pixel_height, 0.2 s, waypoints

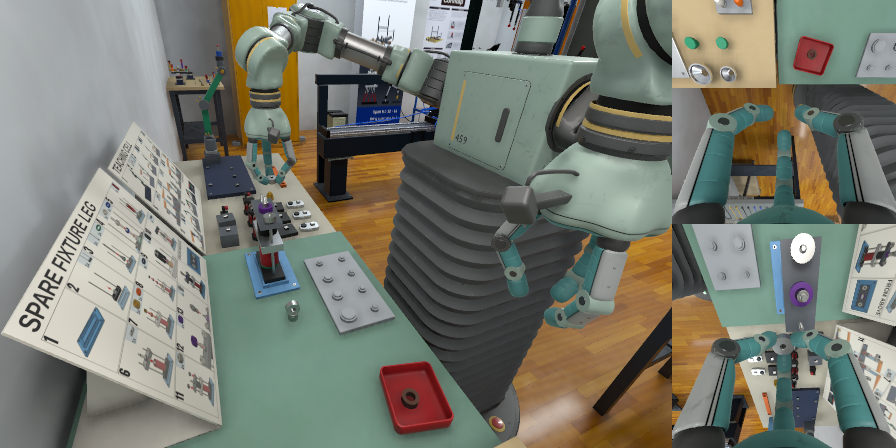R -133 279 665, 0 100 0, -98 0 21, 18, tips 0 -18 146, 14 8 146, -15 9 145. L 217 214 236, 0 100 0, -79 0 61, 29, tips 0 23 146, 20 -11 146, -20 -11 146. Base. Camera 505, 2 51 86, 100 -4 0

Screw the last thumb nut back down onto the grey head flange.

R261176227500444500485t500514493i485488491m514491492 L546294290500500500499t500499500i500500500m500500500 B500500500
